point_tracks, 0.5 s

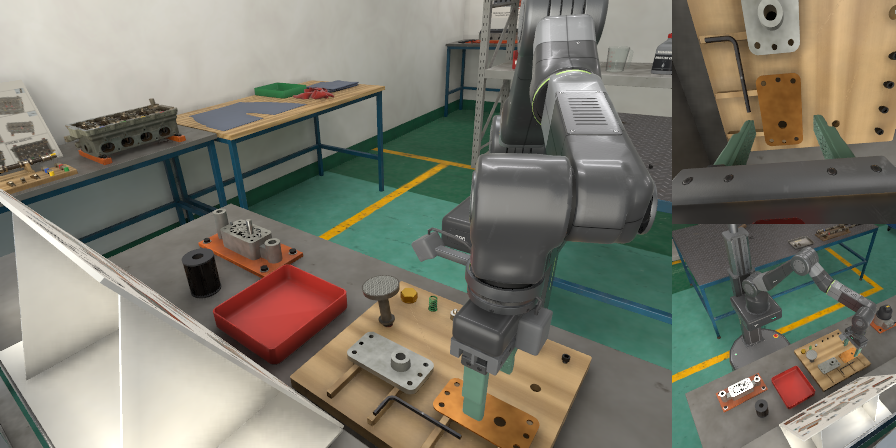R 169 175 478, 7 88 47, 65 -40 65, 68. Base. Camera 465, -7 -88 -46
0: (500.0, 294.4, 0.422)
1: (470.8, 408.7, 0.450)
2: (504.6, 358.0, 0.507)
base: (0.000, 0.000, 0.000)

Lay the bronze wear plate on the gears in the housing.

0: (505.0, 321.5, 0.428)
1: (476.0, 433.3, 0.455)
2: (508.9, 380.8, 0.512)
